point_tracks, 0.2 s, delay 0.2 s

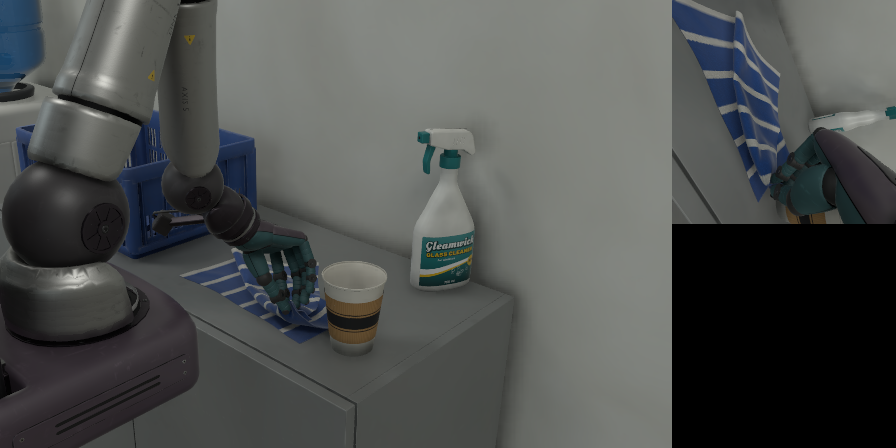R -69 110 1037, 34 93 15, 46 -30 84, 0, tips 15 37 125, 21 48 125, 4 47 126, -13 47 122, -27 49 109. Camera 544, 2 -93 -37
0: (257.1, 222.3, 1.019)
1: (283.5, 302.5, 1.029)
2: (290.6, 297.1, 1.046)
3: (0.015, 0.037, 0.125)
4: (0.021, 0.048, 0.125)
5: (0.004, 0.047, 0.126)
6: (-0.013, 0.047, 0.122)
7: (-0.027, 0.049, 0.109)

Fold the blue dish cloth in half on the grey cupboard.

0: (254.4, 244.7, 1.015)
1: (282.6, 324.8, 1.023)
2: (289.9, 318.9, 1.040)
3: (0.017, 0.055, 0.119)
4: (0.020, 0.040, 0.121)
5: (0.005, 0.044, 0.124)
6: (-0.013, 0.048, 0.122)
7: (-0.028, 0.049, 0.109)
